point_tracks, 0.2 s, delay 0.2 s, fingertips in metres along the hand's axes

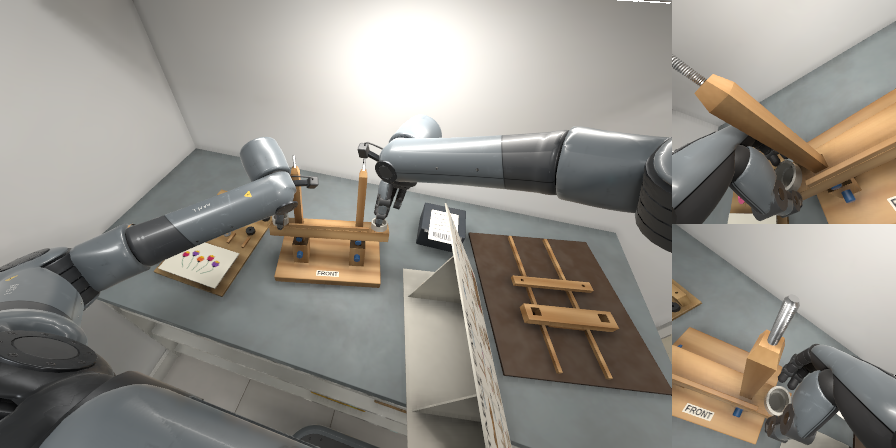R 107 -21 689, -22 89 41, 21 -36 91, 48, tips 17 14 124, 26 79 125, 6 80 125, -13 40 66. L -138 -20 712, -8 80 60, 10 60 -79, 46, tips 17 -16 124, 26 -78 125, 6 -78 125, -13 -40 67. Base. Head 17 49. Camera 684, 0 -66 -75
0: (394.8, 166.0, 0.640)
1: (378.4, 219.1, 0.658)
2: (380.5, 209.6, 0.720)
3 thumb: (0.017, 0.014, 0.124)
4 index: (0.026, 0.079, 0.125)
5 middle: (0.006, 0.080, 0.125)
6 ring: (-0.013, 0.040, 0.066)
10: (278.0, 171.6, 0.641)
11: (279.1, 223.1, 0.686)
12: (280.5, 207.7, 0.739)
13 thumb: (0.017, -0.016, 0.124)
14 index: (0.026, -0.078, 0.125)
15 middle: (0.006, -0.078, 0.125)
16 ring: (-0.013, -0.040, 0.067)
base: (0.000, 0.000, 0.000)
head: (0.304, 0.854)

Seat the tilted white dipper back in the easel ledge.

0: (394.4, 165.3, 0.643)
1: (379.0, 217.7, 0.664)
2: (380.4, 209.9, 0.717)
3 thumb: (0.017, 0.022, 0.123)
4 index: (0.026, 0.075, 0.125)
5 middle: (0.006, 0.075, 0.124)
6 ring: (-0.013, 0.040, 0.065)
10: (278.0, 171.6, 0.640)
11: (279.2, 223.1, 0.686)
12: (280.5, 207.7, 0.738)
13 thumb: (0.017, -0.015, 0.124)
head: (0.306, 0.853)
